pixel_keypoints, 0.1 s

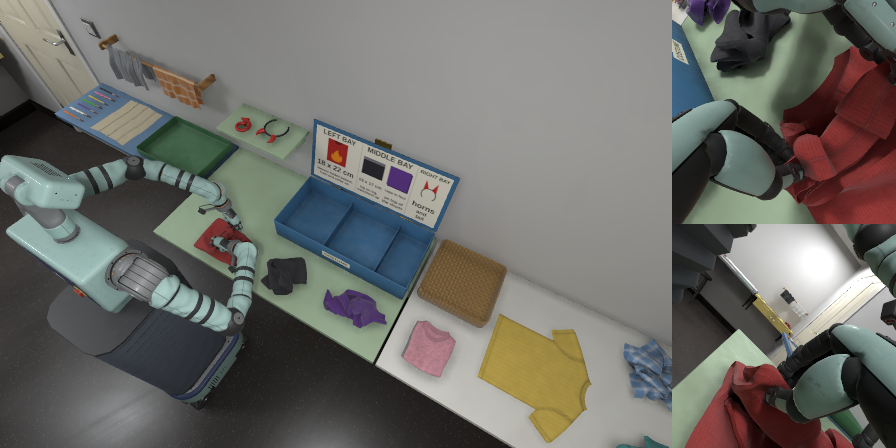R -494 95 1513, -48 23 85, -72 -66 -22, 2, tips 13 35 103, 16 50 105, 4 49 105. L -439 14 1567, -21 44 87, -83 -55 8, 2, tips 13 -34 103, 15 -48 104, 4 -48 104. Base. Camera 1385, 1 -56 -83

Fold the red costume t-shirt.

R389528504383537502381535504t504526486i500478490m499490495 L398488503398505503400507503t504473486i502519491m500508496 B500500500
